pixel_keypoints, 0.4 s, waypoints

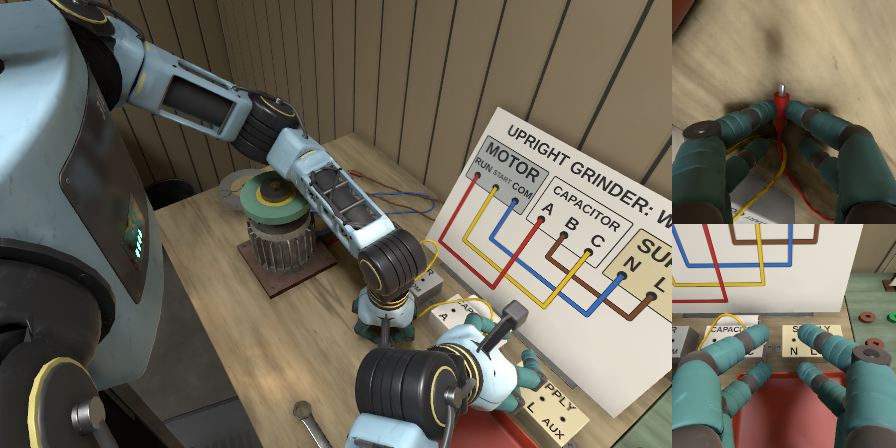R 206 161 510, 66 11 74, 56 59 -58, 21, tips 19 -19 131, 19 19 131, -19 19 131, -19 -19 131. L 80 179 711, 4 59 81, -99 -8 10, 5, tips 18 8 130, 19 -13 130, -19 -21 131, -19 21 131. Base. Camera 1453, -2 -70 -72

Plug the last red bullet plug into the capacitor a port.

R623718500652674502682718497t500500500i500500500m500500500r500500500 L550604490540650492551653492t500485493i500518492m500500500r500500500 B500500500
